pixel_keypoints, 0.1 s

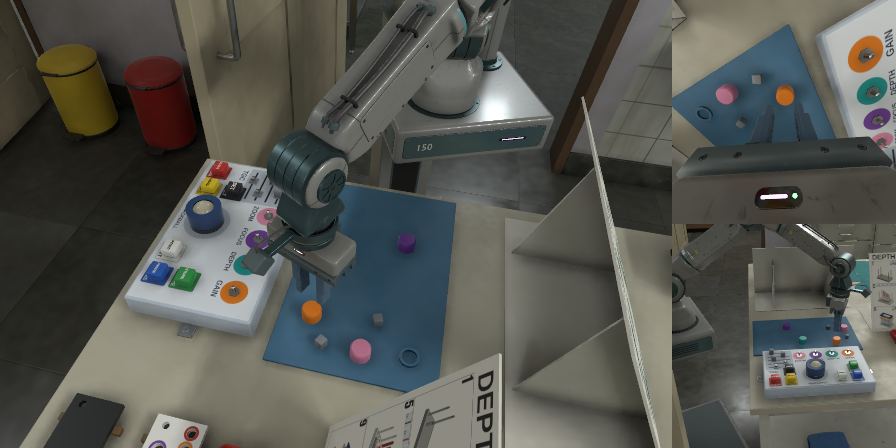R -33 92 701, -1 68 73, -81 -44 39, 26. Camera 645, 1 -68 -73

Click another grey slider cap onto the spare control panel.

R482555474496650475471623478
